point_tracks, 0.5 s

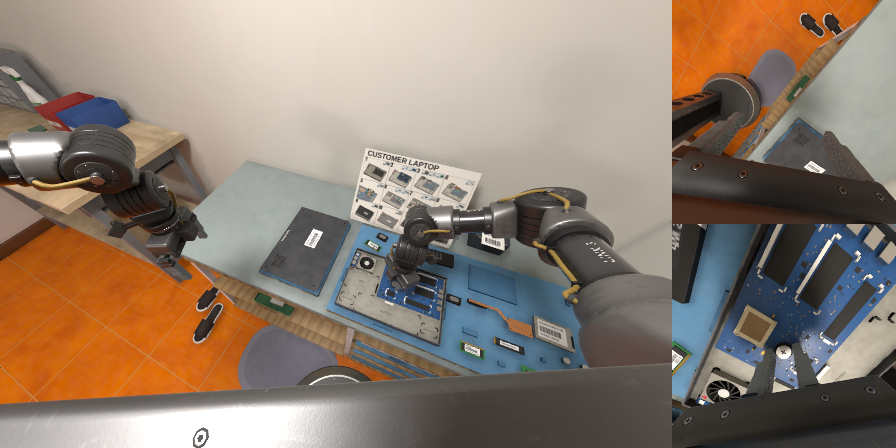R 199 198 755, 1 63 78, 39 72 -58, 25. L -361 76 570, 0 62 78, -5 -78 62, 110. Base. Camera 1581, 0 -63 -78
0: (402.4, 264.6, 0.661)
1: (390.6, 276.0, 0.768)
2: (397.9, 287.7, 0.741)
10: (165.3, 223.6, 0.476)
11: (201.5, 232.3, 0.611)
12: (183.8, 276.6, 0.530)
base: (0.000, 0.000, 0.000)

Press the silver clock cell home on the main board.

0: (403.3, 263.2, 0.655)
1: (391.3, 274.9, 0.762)
2: (398.7, 286.6, 0.736)
10: (165.3, 223.5, 0.476)
11: (201.5, 232.3, 0.611)
12: (183.8, 276.6, 0.530)
